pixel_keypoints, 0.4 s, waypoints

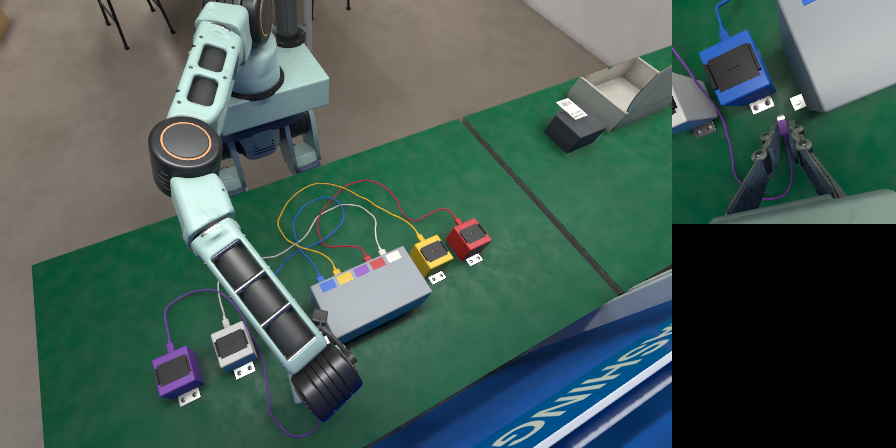R -43 281 694, -11 32 94, 95 -24 20, 14. Base. Camera 764, 5 -51 -86

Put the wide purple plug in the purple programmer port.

R487680248478678298491675292 B500500500
